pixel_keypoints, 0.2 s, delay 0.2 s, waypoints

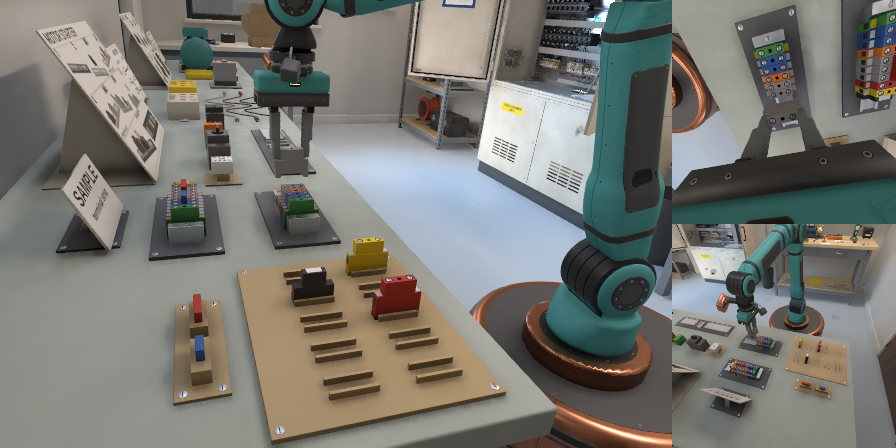R -74 -122 753, -6 91 42, -96 7 -28, 37. Camera 312, 5 -91 -42

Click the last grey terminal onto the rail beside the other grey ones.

R455300514468410511440412515
